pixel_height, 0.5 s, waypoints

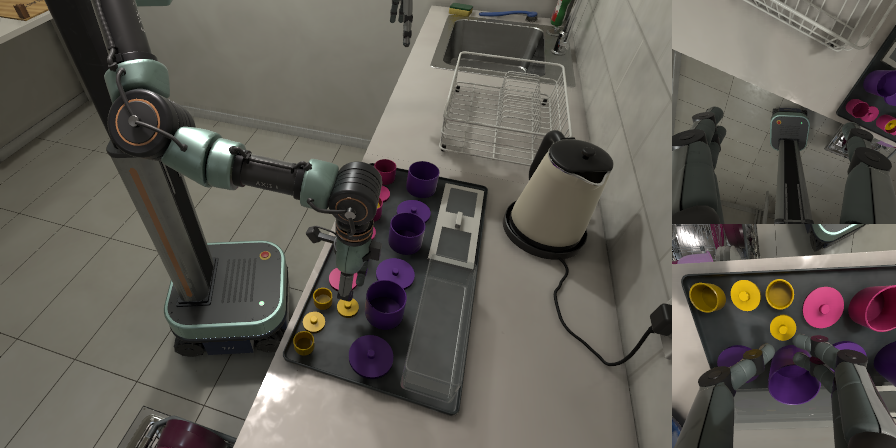R 27 642 447, 0 100 1, 31 0 95, 20, tips 0 -19 146, 12 18 147, -12 17 146. L 169 435 1108, 0 100 0, 6 0 -100, 126, tips 0 75 145, 12 -74 147, -12 -74 147. Base. Camera 726, 0 73 69, 100 0 0

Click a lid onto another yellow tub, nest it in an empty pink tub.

R350293057500500500501t500500500i500500500m500500500 L401027291500500500500 B500500500
